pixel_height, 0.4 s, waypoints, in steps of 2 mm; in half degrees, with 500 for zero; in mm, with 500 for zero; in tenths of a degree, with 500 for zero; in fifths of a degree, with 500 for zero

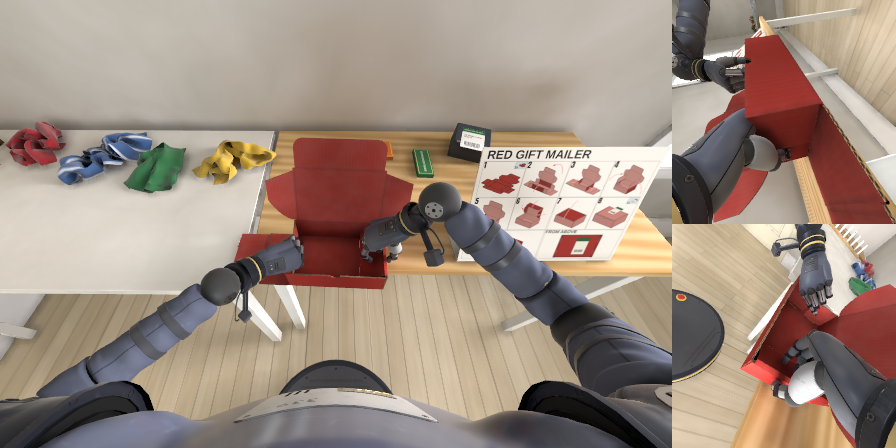R 108 563 291, 12 99 0, -99 12 7, 18, tips 15 25 123, 15 71 125, 6 44 71, -10 41 63, -21 39 57. L -111 586 344, 6 51 86, -100 7 3, 0, tips 12 -41 124, 17 -51 126, 6 -45 62, -10 -43 56, -22 -42 51. Base. Head 0 55. Camera 1431, 0 82 58, 100 0 0

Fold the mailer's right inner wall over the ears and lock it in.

R378260427498500481507t500495501i500504500m500500502r500500503l500500502 L293243423504499501500t513461477i509539475m500500500r500501500l501501500 B500500500 E500500
